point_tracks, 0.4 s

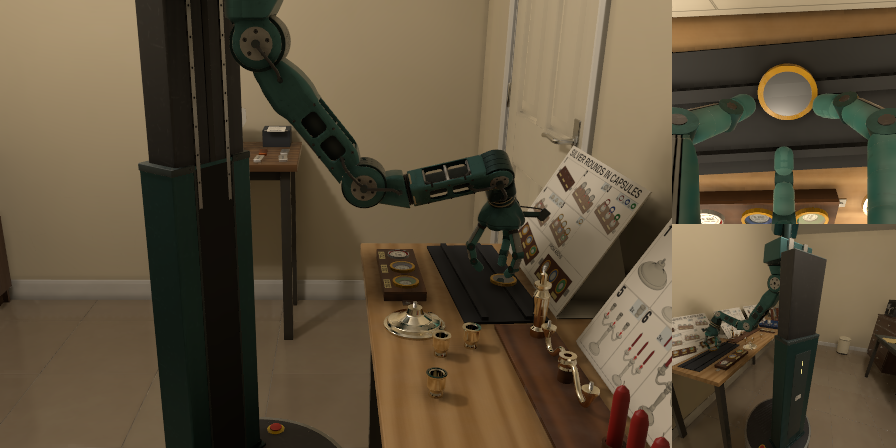R 354 91 1465, -1 95 32, -53 27 -81, 56, tips 0 -36 153, 32 18 152, -32 18 152. Base. Camera 602, 0 -95 -32
0: (500.7, 212.6, 1.427)
1: (501.3, 259.1, 1.496)
2: (489.8, 270.0, 1.434)
3: (0.000, -0.036, 0.153)
4: (0.032, 0.018, 0.152)
5: (-0.032, 0.018, 0.152)
base: (0.000, 0.000, 0.000)

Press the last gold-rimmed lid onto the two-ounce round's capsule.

0: (508.1, 214.7, 1.425)
1: (509.0, 261.0, 1.494)
2: (497.7, 272.3, 1.432)
3: (0.000, -0.037, 0.153)
4: (0.032, 0.019, 0.153)
5: (-0.032, 0.019, 0.153)
